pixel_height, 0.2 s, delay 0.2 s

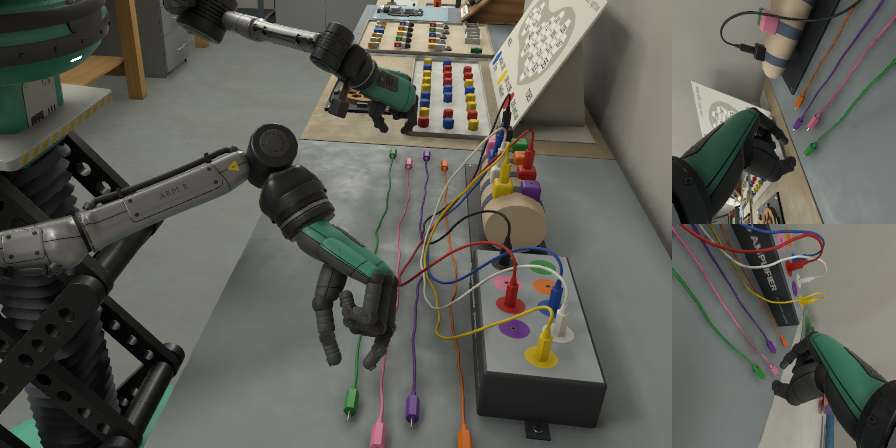R 22 448 520, -9 82 -56, 99 0 -15, 11, tips 15 29 124, 15 65 125, 6 44 74, -10 40 67, -21 39 59. L 113 445 1153, 7 83 56, -99 1 12, 11, tips 15 -29 124, 16 -66 126, 7 -44 74, -10 -40 66, -21 -39 59. Base. Camera 508, 1 49 87, 100 -1 0

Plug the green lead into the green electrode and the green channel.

R350358055499500501501t500500500i500500500m500500500r500500500l500500500 L393131055502501500501t500500500i500500500m500500500r500500500l500500500 B500500500
